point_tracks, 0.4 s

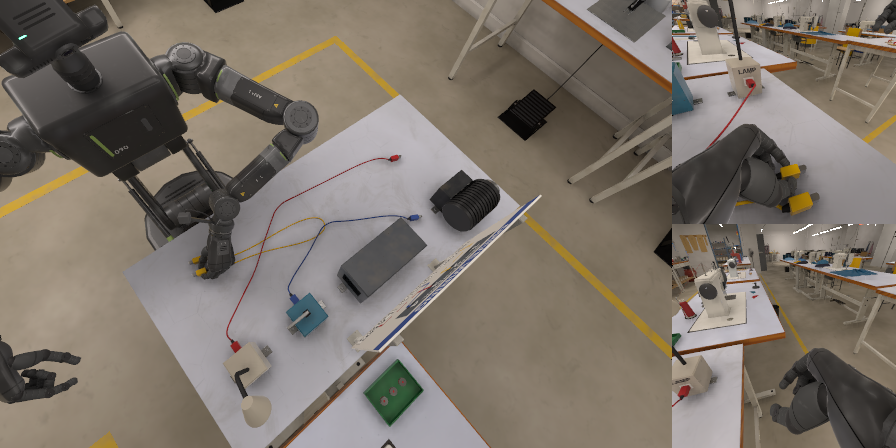R -541 301 624, 54 23 81, 14 93 -35, 12, tips 15 28 125, 15 66 126, 7 44 74, -10 40 66, -22 39 60. L -386 135 891, -63 49 60, -42 -87 27, 5, tips 15 -32 124, 15 -61 126, 7 -44 74, -10 -40 66, -21 -39 60. Base. Camera 928, 9 -36 -93
0: (-17.1, 381.9, 0.527)
1: (70.9, 362.2, 0.630)
2: (68.2, 379.4, 0.618)
3: (0.015, 0.028, 0.125)
4: (0.015, 0.066, 0.126)
5: (0.007, 0.044, 0.074)
6: (-0.010, 0.040, 0.066)
7: (-0.022, 0.039, 0.060)
10: (219.1, 251.6, 0.819)
11: (201.0, 265.6, 0.894)
12: (203.6, 273.5, 0.887)
13: (0.015, -0.032, 0.124)
14: (0.015, -0.061, 0.126)
15: (0.007, -0.044, 0.074)
16: (-0.010, -0.040, 0.066)
17: (-0.021, -0.039, 0.060)
base: (0.000, 0.000, 0.000)

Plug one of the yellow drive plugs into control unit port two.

0: (-17.1, 381.8, 0.527)
1: (70.8, 362.1, 0.630)
2: (68.1, 379.4, 0.618)
7: (-0.021, 0.039, 0.060)
10: (219.1, 251.6, 0.819)
11: (201.3, 266.4, 0.893)
12: (203.4, 272.8, 0.888)
13: (0.016, -0.040, 0.122)
14: (0.017, -0.051, 0.122)
15: (0.007, -0.044, 0.072)
16: (-0.010, -0.040, 0.064)
17: (-0.021, -0.039, 0.058)
